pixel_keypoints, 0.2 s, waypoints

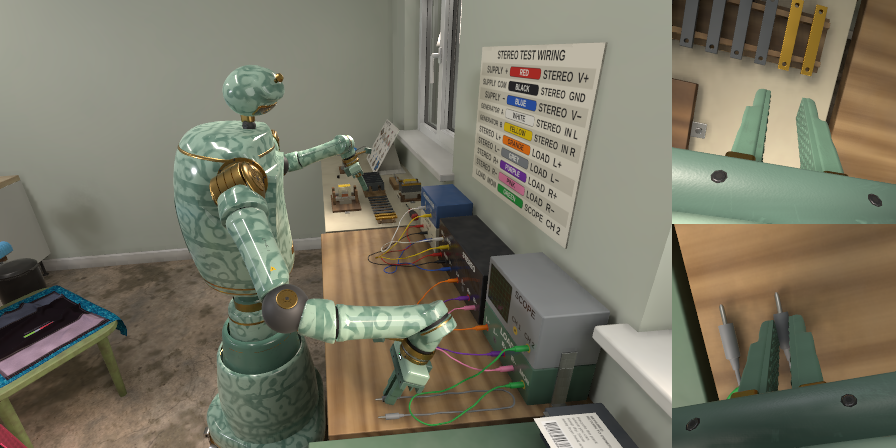R 118 373 847, -35 86 36, -6 -41 91, 10. L 124 -163 1696, 45 80 39, 6 41 -91, 23. Base. Camera 707, -7 -91 -41

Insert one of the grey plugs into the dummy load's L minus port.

R576693500553759506552748495 L515408500528445500527441500 B500500500
